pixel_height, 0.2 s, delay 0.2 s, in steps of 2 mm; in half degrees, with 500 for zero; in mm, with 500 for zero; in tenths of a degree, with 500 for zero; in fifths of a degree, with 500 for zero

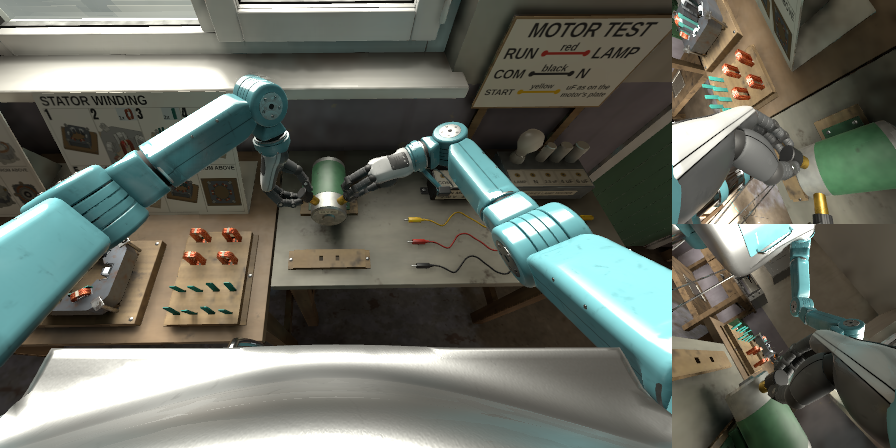R 42 501 373, -64 76 -1, -70 -60 -38, 19, tips 15 30 124, 23 65 125, 6 64 125. L -76 499 370, 64 77 1, 71 -59 38, 19, tips 15 -30 124, 24 -64 125, 6 -64 125. Base. Head 0 60. Camera 1417, 0 87 50, 100 0 0

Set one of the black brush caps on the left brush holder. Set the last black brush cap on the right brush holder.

R351192455500500500485t502522492i498488496m500490496 L303193456500500500485t503477492i498511496m500511495 E501499
